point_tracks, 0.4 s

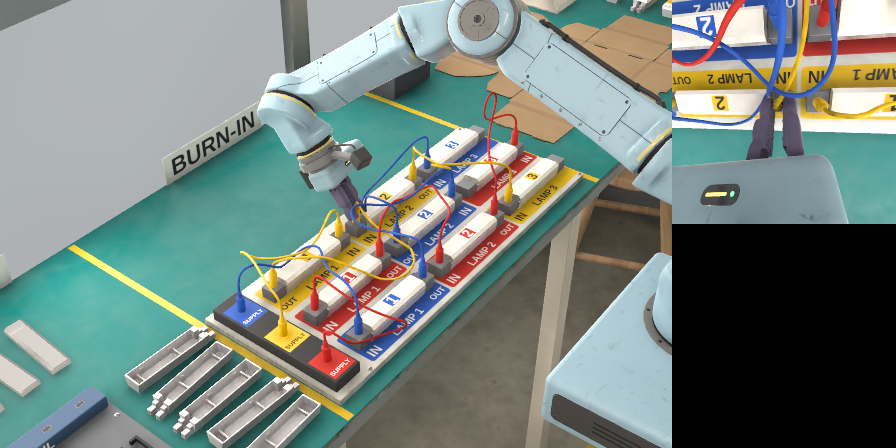R 25 -21 1497, 49 82 29, -51 54 -67, 10. Base. Camera 1750, -4 -79 -61
0: (312.8, 144.7, 1.463)
1: (355.8, 204.5, 1.507)
2: (346.2, 214.8, 1.487)
base: (0.000, 0.000, 0.000)

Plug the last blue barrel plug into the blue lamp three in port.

0: (312.1, 144.4, 1.462)
1: (357.0, 202.4, 1.510)
2: (343.7, 216.4, 1.482)
